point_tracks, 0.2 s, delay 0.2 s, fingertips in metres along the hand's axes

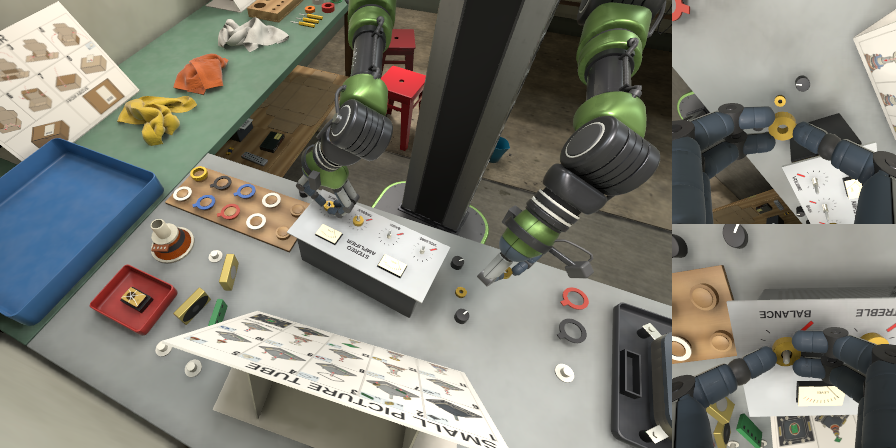R -16 -34 743, 4 59 80, 89 35 -30, 11, tips 0 -14 128, 12 15 130, -12 14 130. L 278 81 590, 4 59 81, -84 46 -29, 13, tips 0 16 130, 12 -15 130, -12 -14 130. Base. Camera 703, -4 -58 -81
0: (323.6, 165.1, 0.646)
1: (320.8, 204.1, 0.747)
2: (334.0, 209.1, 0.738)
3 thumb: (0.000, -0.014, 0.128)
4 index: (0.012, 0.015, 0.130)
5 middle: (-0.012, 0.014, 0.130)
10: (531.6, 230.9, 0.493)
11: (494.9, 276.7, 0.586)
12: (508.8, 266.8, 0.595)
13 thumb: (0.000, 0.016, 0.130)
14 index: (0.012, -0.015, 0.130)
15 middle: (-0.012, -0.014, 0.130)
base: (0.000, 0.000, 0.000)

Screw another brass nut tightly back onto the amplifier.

0: (324.0, 165.4, 0.647)
1: (327.4, 202.8, 0.750)
2: (327.7, 210.2, 0.738)
3 thumb: (0.000, -0.009, 0.126)
4 index: (0.012, 0.009, 0.128)
5 middle: (-0.012, 0.009, 0.128)
10: (531.3, 231.1, 0.493)
11: (497.5, 274.8, 0.588)
12: (505.9, 268.8, 0.593)
13 thumb: (0.000, 0.012, 0.128)
14 index: (0.012, -0.010, 0.127)
15 middle: (-0.012, -0.011, 0.129)
